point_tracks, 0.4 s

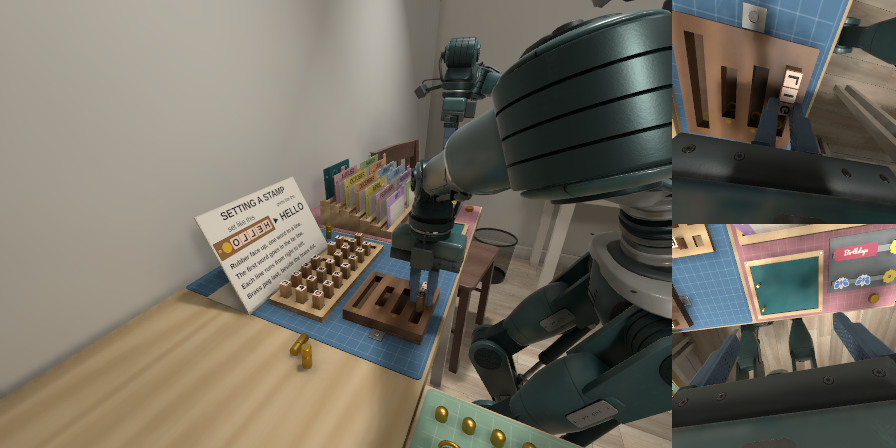R 275 -179 786, 1 91 40, 38 -38 84, 110. L 150 125 567, 1 92 40, 88 18 -43, 15. Base. Camera 387, -1 -91 -40
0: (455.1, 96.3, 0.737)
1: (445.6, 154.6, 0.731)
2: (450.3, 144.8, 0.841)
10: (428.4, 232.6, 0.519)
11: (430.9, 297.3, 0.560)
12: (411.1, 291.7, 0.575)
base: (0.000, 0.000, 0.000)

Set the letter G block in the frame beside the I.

0: (455.2, 96.3, 0.737)
1: (445.6, 154.6, 0.731)
2: (450.4, 144.8, 0.841)
10: (429.0, 234.2, 0.519)
11: (435.8, 299.7, 0.557)
12: (407.4, 291.6, 0.579)
